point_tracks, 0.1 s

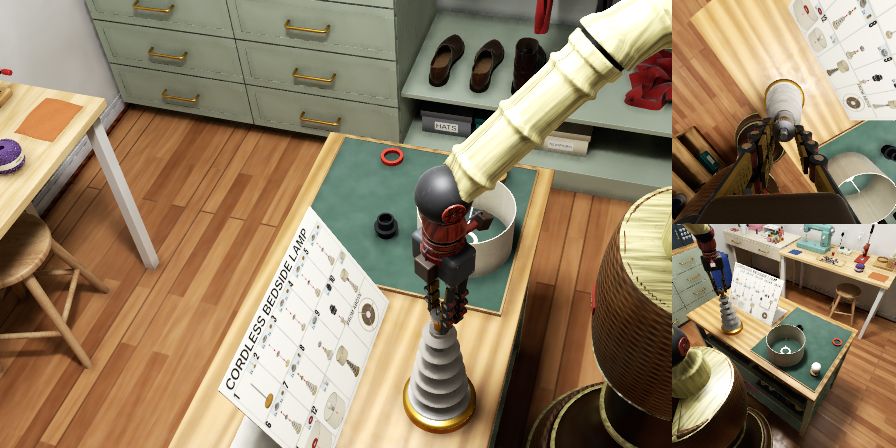R 177 142 1305, 9 66 75, -64 -54 56, 29. Base. Camera 1383, -9 -66 -75
0: (442.2, 264.0, 1.216)
1: (452.3, 317.8, 1.291)
2: (431.4, 300.3, 1.318)
base: (0.000, 0.000, 0.000)

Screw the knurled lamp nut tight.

0: (442.7, 265.0, 1.214)
1: (445.9, 319.5, 1.290)
2: (439.2, 300.7, 1.316)
